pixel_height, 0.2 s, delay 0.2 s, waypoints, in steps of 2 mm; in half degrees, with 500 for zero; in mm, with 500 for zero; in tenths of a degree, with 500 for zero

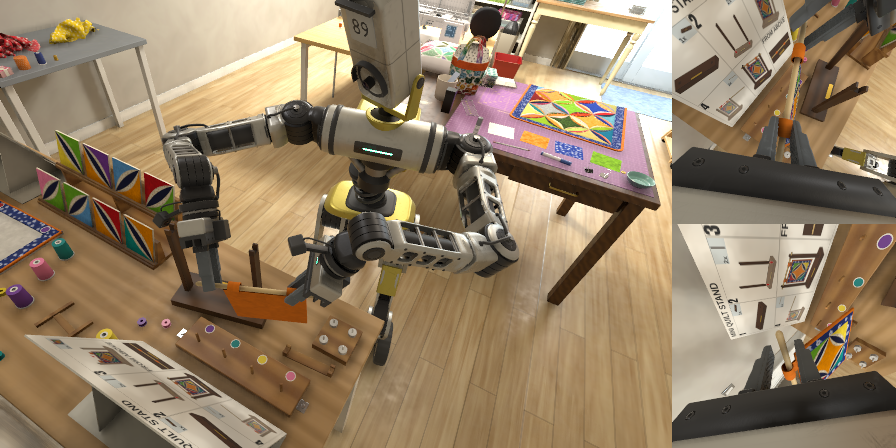R -186 564 417, 22 73 -65, 6 66 75, 30. L -33 565 402, -57 82 4, 7 0 100, 17. Base. Camera 1659, 6 69 73, 100 -8 0

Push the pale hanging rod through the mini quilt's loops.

R206270556500501500500 L293293547500500500484 B500500500
